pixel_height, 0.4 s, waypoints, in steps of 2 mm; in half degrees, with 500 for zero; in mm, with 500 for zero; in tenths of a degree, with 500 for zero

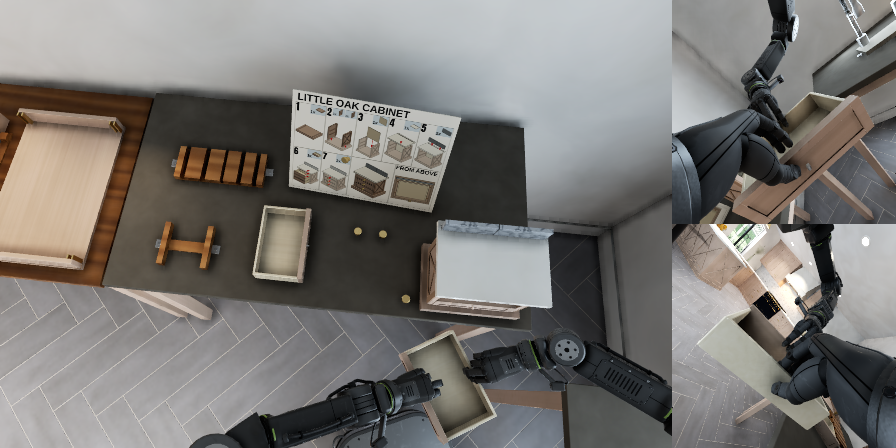R 310 1046 21, -47 88 -1, -83 -45 -34, 3, tips 11 30 104, 20 44 105, 3 46 104, -8 36 47, -18 35 43. L 199 1036 -15, 34 94 8, -90 35 -25, 24, tips 13 -20 105, 20 -56 106, 5 -57 105, -8 -34 55, -18 -33 50. Base. Camera 2087, 1 94 33, 100 -1 0

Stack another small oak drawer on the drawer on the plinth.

R470373521500500500497t501518493i498493497m501490494r500499500l500500500 L420396522508484496492t500499500i500509500m500507500r500500500l500500500 B500500500
